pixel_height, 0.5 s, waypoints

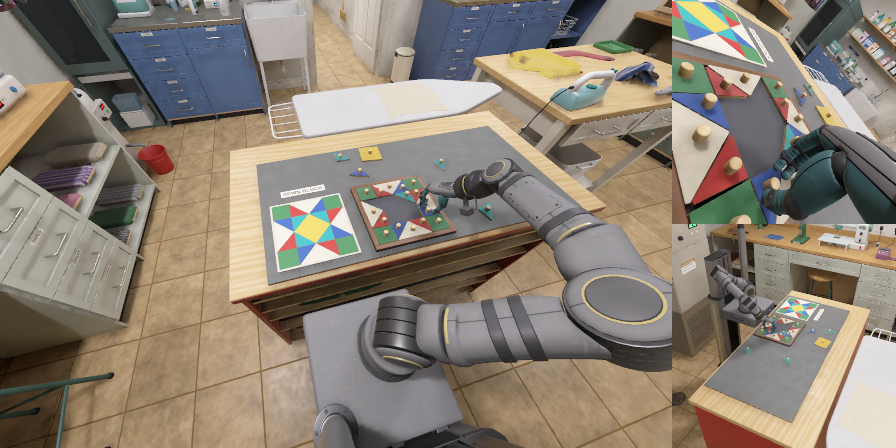R 278 527 437, -2 100 -1, -65 -1 76, 21, tips 13 22 104, 18 56 105, 4 56 106. Base. Head -14 54. Camera 574, 0 81 58, 100 0 0

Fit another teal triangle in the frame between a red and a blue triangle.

R466200070502569499501t500500500i500500500m500500500 B500500500
